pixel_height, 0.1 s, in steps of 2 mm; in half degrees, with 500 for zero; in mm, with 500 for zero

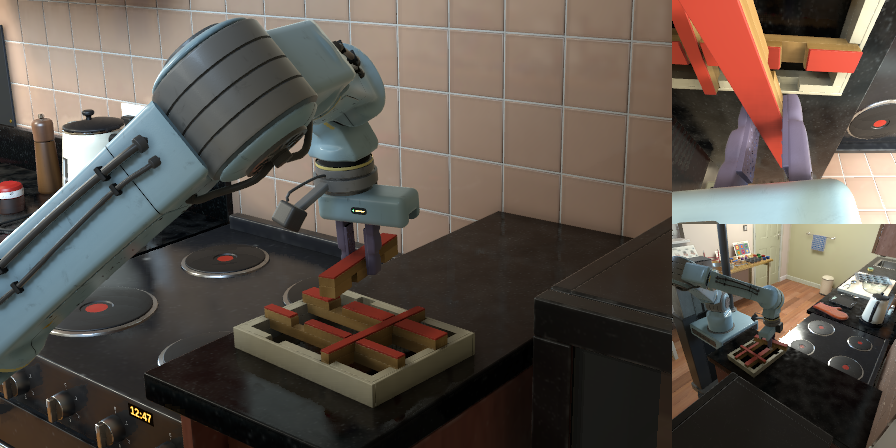R 3 398 1077, 5 100 6, -87 2 49, 19. Camera 1471, -1 31 95, 100 4 0

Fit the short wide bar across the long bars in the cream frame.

R334263537500518501481
